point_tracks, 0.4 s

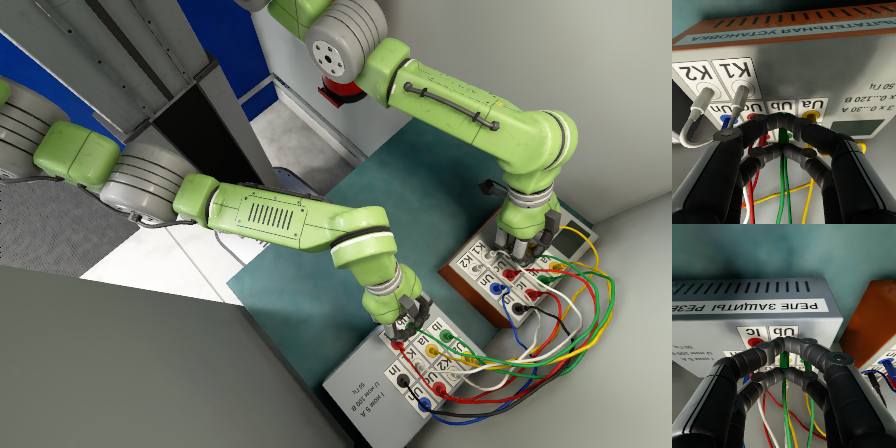R 127 173 575, 39 62 69, 74 -65 17, 0, tips 18 -3 145, 18 5 146, -18 8 145, -18 -8 145. L 353 48 598, 36 62 69, 79 -60 13, 0, tips 18 3 145, 18 -5 145, -18 -9 145, -18 7 145. Base. Camera 746, -6 -30 -95
0: (387.7, 287.5, 0.492)
1: (402.0, 323.3, 0.573)
2: (409.7, 315.5, 0.576)
3: (0.018, -0.003, 0.145)
4: (0.018, 0.005, 0.146)
5: (-0.018, 0.008, 0.145)
6: (-0.018, -0.008, 0.145)
10: (526.8, 206.6, 0.515)
11: (527.3, 245.6, 0.599)
12: (519.6, 252.1, 0.597)
13: (0.018, 0.003, 0.145)
14: (0.018, -0.005, 0.145)
15: (-0.018, -0.009, 0.145)
16: (-0.018, 0.007, 0.145)
base: (0.000, 0.000, 0.000)

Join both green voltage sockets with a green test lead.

0: (386.7, 287.8, 0.500)
1: (401.0, 323.2, 0.580)
2: (408.7, 315.4, 0.584)
3: (0.019, 0.033, 0.115)
4: (0.018, -0.043, 0.097)
5: (-0.018, -0.040, 0.102)
6: (-0.018, 0.040, 0.102)
10: (523.9, 207.7, 0.523)
11: (524.8, 246.1, 0.607)
12: (517.2, 252.5, 0.605)
13: (0.018, -0.032, 0.116)
14: (0.018, 0.043, 0.098)
15: (-0.018, 0.038, 0.102)
16: (-0.018, -0.039, 0.102)
